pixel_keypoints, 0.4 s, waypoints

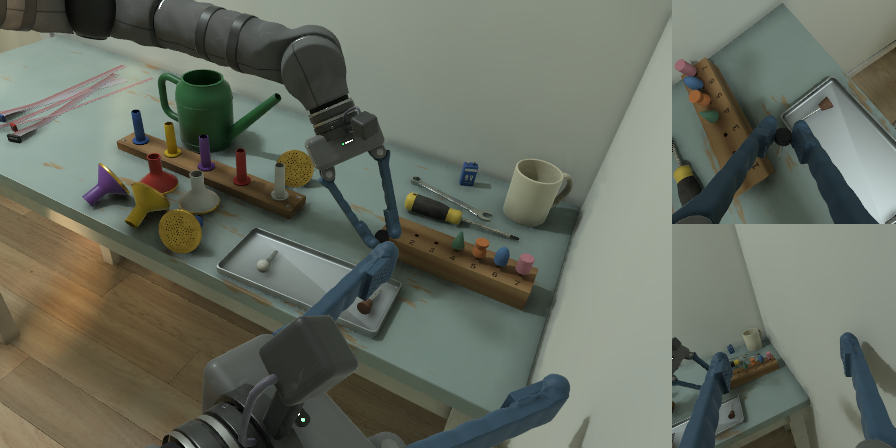R 79 67 346, 74 -29 61, 65 54 -53, 124. L 64 13 740, 38 90 22, -91 41 -10, 18. Camera 1359, 7 -78 -63

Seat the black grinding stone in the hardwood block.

R481788500542556500710766499 L519397545569498515577485522
